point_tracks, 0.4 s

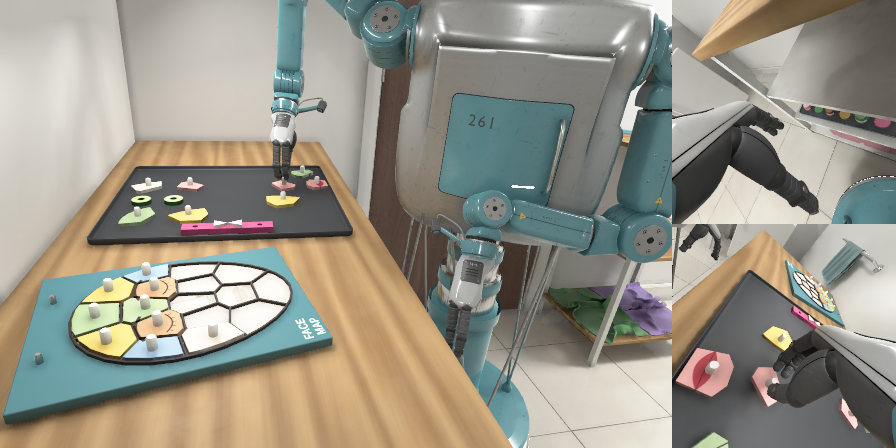R -125 -126 1065, -5 91 42, -14 41 -90, 18, tips 15 31 124, 24 63 125, 7 64 125. L 221 190 816, -2 85 53, 31 -50 81, 96, tips 15 12 123, 21 -106 124, 4 -106 125. Base. Camera 1181, 6 -91 -42
0: (283.6, 121.3, 1.015)
1: (285.2, 168.8, 1.082)
2: (281.4, 173.4, 1.048)
3: (0.015, 0.031, 0.124)
4: (0.024, 0.063, 0.125)
5: (0.007, 0.064, 0.125)
10: (465.4, 274.2, 0.753)
11: (456.9, 305.0, 0.863)
12: (451.0, 347.9, 0.769)
13: (0.015, 0.012, 0.123)
14: (0.021, -0.106, 0.124)
15: (0.004, -0.106, 0.125)
base: (0.000, 0.000, 0.000)

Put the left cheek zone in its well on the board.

0: (283.6, 128.5, 1.022)
1: (284.6, 176.0, 1.083)
2: (282.0, 179.3, 1.060)
3: (0.015, 0.038, 0.124)
4: (0.024, 0.057, 0.125)
5: (0.007, 0.056, 0.125)
10: (465.4, 274.1, 0.753)
11: (456.9, 304.9, 0.863)
12: (451.0, 347.8, 0.769)
